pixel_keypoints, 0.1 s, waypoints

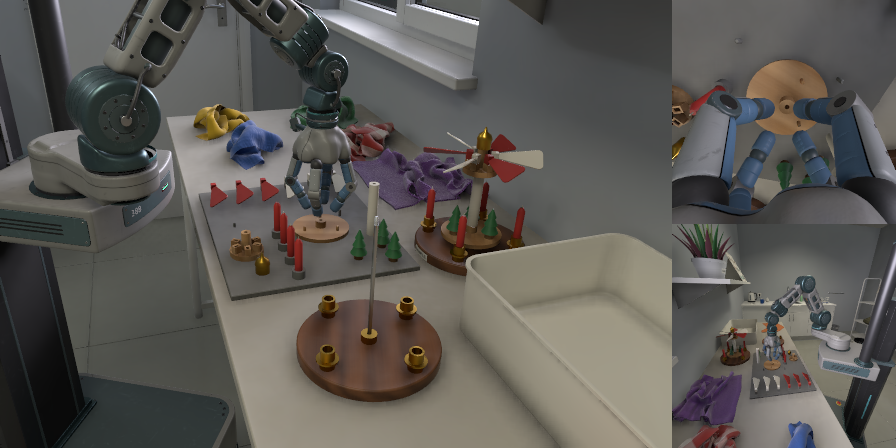R -30 -44 1161, -3 89 45, 98 11 -15, 36, tips 0 -28 158, 27 0 157, 0 28 158, -28 0 158. Base. Camera 563, 3 -89 -45

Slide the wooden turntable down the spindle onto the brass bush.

R485385508470468509498472509i500500501m500501500r500500500 B500500500
